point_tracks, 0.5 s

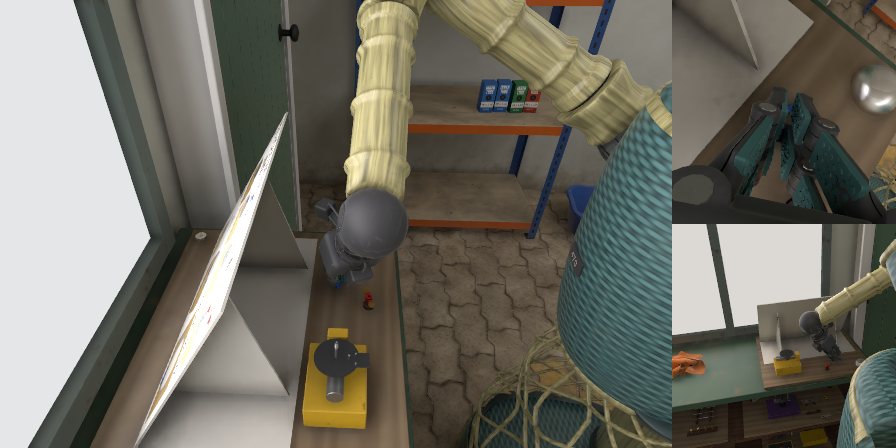R 0 77 773, -20 34 92, 94 -22 28, 7. Camera 580, 0 -79 -61
0: (351.0, 248.1, 0.662)
1: (327.4, 270.5, 0.769)
2: (342.4, 266.5, 0.776)

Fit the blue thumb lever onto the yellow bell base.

0: (352.8, 241.0, 0.653)
1: (329.3, 264.6, 0.760)
2: (340.5, 261.4, 0.766)
